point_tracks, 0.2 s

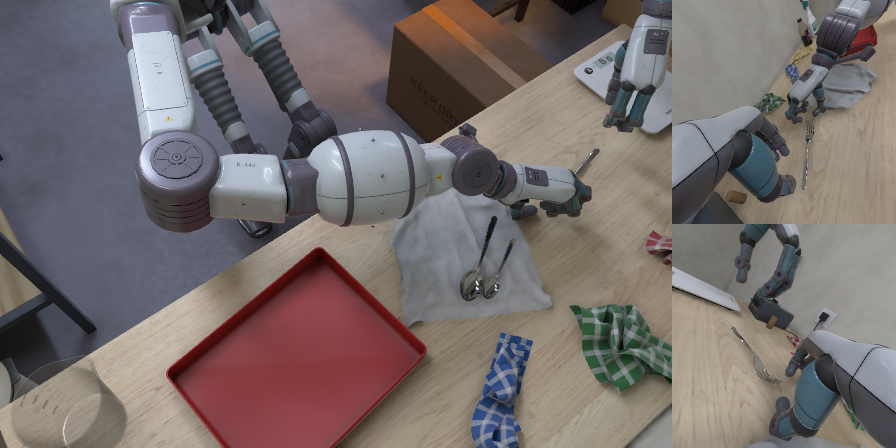R 397 -20 1081, 37 48 79, 93 -13 -35, 23, tips 24 27 133, 25 86 135, 9 54 93. L 505 -210 1060, 1 51 86, 16 -85 50, 34, tips 21 -31 153, 29 -85 155, 6 -85 155. Base. Camera 1790, 0 -50 -87
0: (544.0, 176.6, 0.986)
1: (537.1, 213.6, 1.089)
2: (561.7, 210.5, 1.074)
3: (0.024, 0.027, 0.133)
4: (0.025, 0.086, 0.135)
5: (0.009, 0.054, 0.093)
10: (642.1, 57.6, 0.957)
11: (611.7, 96.3, 1.073)
12: (614.1, 118.6, 1.046)
13: (0.021, -0.031, 0.153)
14: (0.029, -0.085, 0.155)
15: (0.006, -0.085, 0.155)
base: (0.000, 0.000, 0.000)

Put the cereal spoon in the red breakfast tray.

0: (542.1, 178.7, 0.990)
1: (534.4, 215.4, 1.094)
2: (561.9, 211.9, 1.077)
3: (0.024, 0.021, 0.134)
10: (642.3, 58.1, 0.957)
11: (611.8, 96.7, 1.073)
12: (614.2, 118.9, 1.047)
